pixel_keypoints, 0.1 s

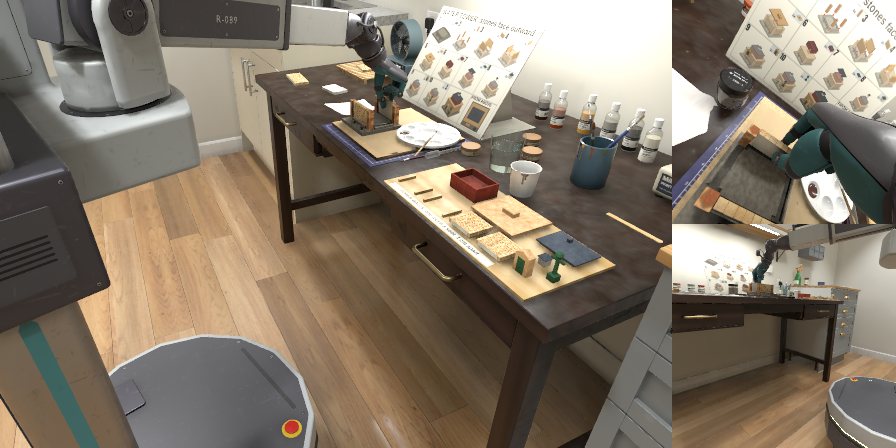R 141 -336 1327, -6 83 55, 92 -17 36, 0, tips 16 40 123, 16 59 122, 7 33 73, -8 29 66, -17 31 59. Base. Camera 1267, -2 -84 -54

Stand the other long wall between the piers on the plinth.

R555251499t500505498i500498500m500501507r499500505l500501506 B500500500
